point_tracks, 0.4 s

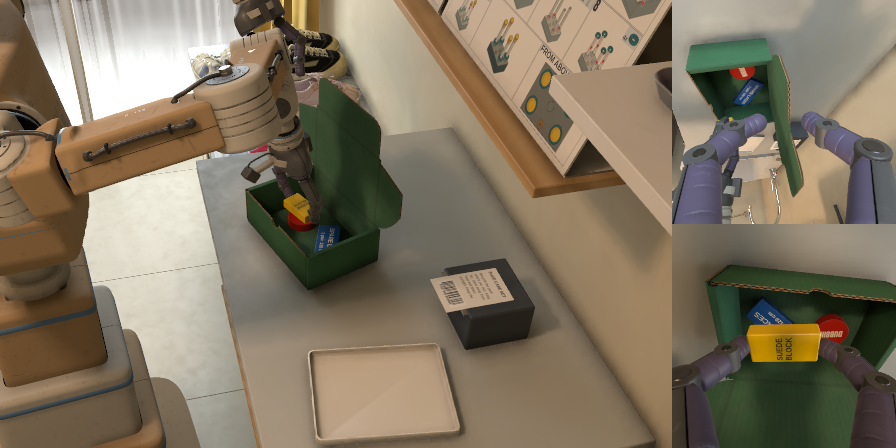R -58 -33 1432, 14 68 72, -59 -53 61, 55, tips 0 -36 146, 0 36 146. L -87 -268 1521, 43 85 31, 79 -52 33, 30, tips 0 24 146, 0 -23 147. Base. Camera 1873, 2 -76 -65
0: (287.7, 151.1, 1.345)
1: (313.2, 215.0, 1.409)
2: (288.2, 192.1, 1.454)
3: (0.000, -0.036, 0.146)
4: (0.000, 0.036, 0.146)
10: (256.5, 12.1, 1.483)
11: (298.1, 67.6, 1.529)
12: (275.5, 80.3, 1.513)
13: (0.000, 0.024, 0.146)
14: (0.000, -0.023, 0.147)
base: (0.000, 0.000, 0.000)

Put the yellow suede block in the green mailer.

0: (274.7, 150.7, 1.385)
1: (297.1, 211.3, 1.452)
2: (279.7, 192.4, 1.490)
3: (0.000, -0.025, 0.144)
4: (0.000, 0.020, 0.144)
10: (256.4, 12.1, 1.484)
11: (297.9, 67.6, 1.529)
12: (275.4, 80.3, 1.513)
13: (0.000, 0.023, 0.146)
